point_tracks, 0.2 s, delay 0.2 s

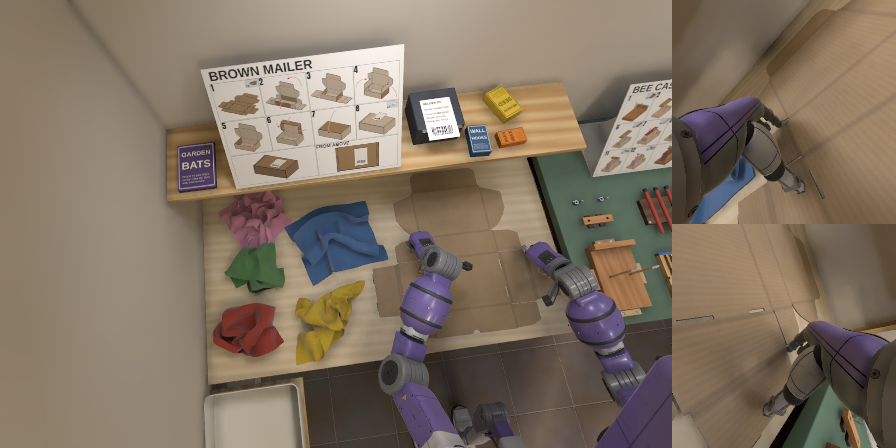R 608 113 1219, 39 20 90, -53 -75 39, 63, tips 15 -5 124, 14 101 125, 6 44 74, -10 40 66. L 248 91 1231, -12 43 90, 13 90 -41, 63, tips 15 6 124, 15 -101 125, 7 -43 74, -10 -40 66. Base. Camera 1216, -1 -32 -95
0: (538.4, 255.6, 1.111)
1: (545.9, 271.4, 1.203)
2: (526.1, 249.8, 1.235)
3: (0.015, -0.005, 0.124)
4: (0.014, 0.101, 0.125)
5: (0.006, 0.044, 0.074)
6: (-0.010, 0.040, 0.066)
10: (429.0, 237.1, 1.124)
11: (419.0, 265.6, 1.214)
12: (413.2, 240.2, 1.248)
13: (0.015, 0.006, 0.124)
14: (0.015, -0.101, 0.125)
15: (0.007, -0.043, 0.074)
16: (-0.010, -0.040, 0.066)
base: (0.000, 0.000, 0.000)

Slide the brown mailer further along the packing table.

0: (542.0, 270.3, 1.100)
1: (549.4, 285.3, 1.191)
2: (529.6, 263.6, 1.224)
3: (0.016, -0.005, 0.125)
4: (0.017, 0.097, 0.126)
10: (431.3, 251.7, 1.113)
11: (421.1, 279.4, 1.203)
12: (415.3, 254.3, 1.237)
14: (0.016, -0.096, 0.127)
